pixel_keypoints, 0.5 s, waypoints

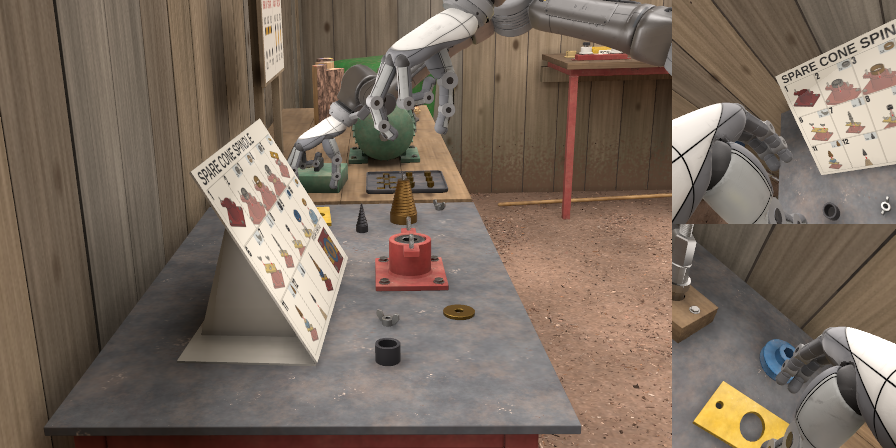R -43 -88 1672, 3 96 29, -100 4 -3, 58, tips 12 14 134, 26 88 136, 7 88 135, -11 44 71. L 102 -127 992, 3 96 29, 95 -12 29, 54, tips 13 -16 134, 25 -86 136, 7 -86 135, -11 -44 72. Base. Camera 474, -3 -96 -29

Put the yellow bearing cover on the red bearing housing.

R478399511497478511464481511t500500500i500500500m500500500r500500500 L577209501601348500552355501t500500500m500500500r500500499 B500500500
